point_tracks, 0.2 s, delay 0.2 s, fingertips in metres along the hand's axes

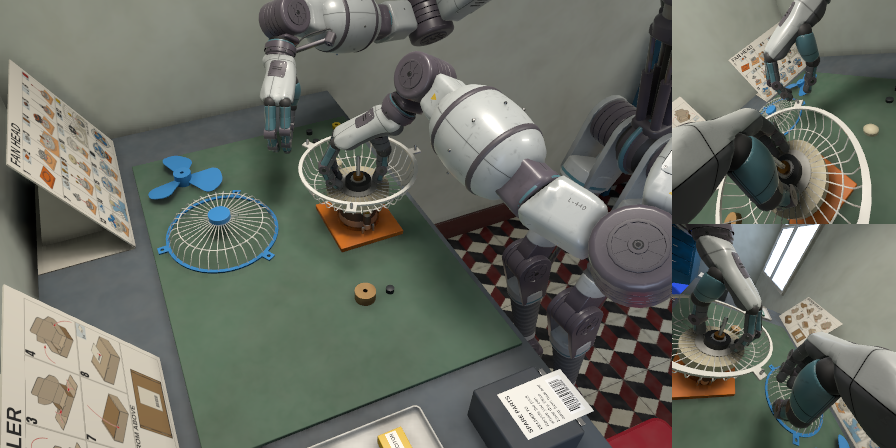R -108 -177 1204, 0 86 52, -19 51 -84, 28, tips 21 34 153, 33 82 154, 9 83 154. L 43 -96 1151, 3 72 70, 100 -6 2, 59, tips 22 -18 153, 34 -97 155, 9 -98 155. Base. Camera 844, -2 -73 -68
0: (280.8, 82.3, 1.142)
1: (286.3, 134.2, 1.225)
2: (280.4, 143.0, 1.184)
3 thumb: (0.021, 0.034, 0.153)
4 index: (0.033, 0.082, 0.154)
5 middle: (0.009, 0.083, 0.154)
10: (356.1, 124.9, 1.067)
11: (376.0, 173.8, 1.151)
12: (336.9, 176.2, 1.150)
13 thumb: (0.022, -0.018, 0.153)
14 index: (0.034, -0.097, 0.155)
15 middle: (0.009, -0.098, 0.155)
base: (0.000, 0.000, 0.000)

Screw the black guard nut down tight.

0: (280.6, 82.2, 1.143)
1: (286.2, 134.1, 1.225)
2: (280.2, 142.9, 1.184)
3 thumb: (0.022, 0.035, 0.153)
10: (356.8, 123.7, 1.069)
11: (369.4, 169.2, 1.162)
12: (342.6, 180.1, 1.138)
13 thumb: (0.022, -0.027, 0.153)
14 index: (0.034, -0.089, 0.155)
15 middle: (0.009, -0.088, 0.155)
